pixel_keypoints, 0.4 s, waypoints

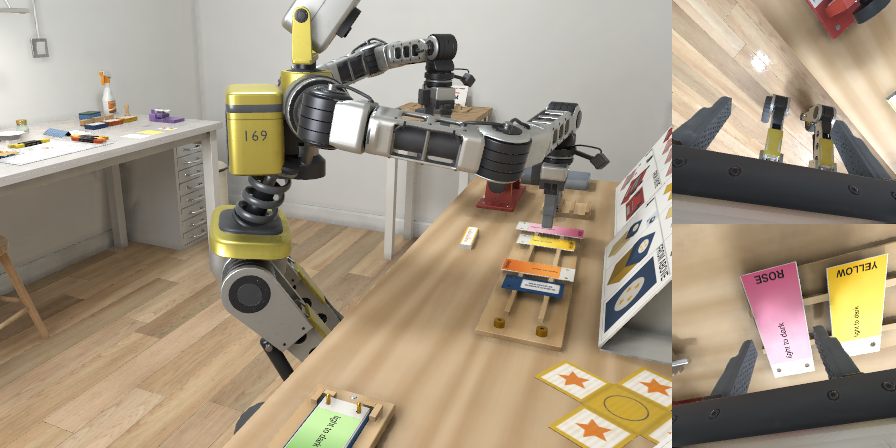R 450 -15 1241, 0 94 33, -41 30 -86, 63. L 245 -217 1448, -1 95 33, 16 32 -93, 110. Base. Camera 435, 1 -94 -33

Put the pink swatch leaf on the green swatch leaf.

R717418504 L601293500
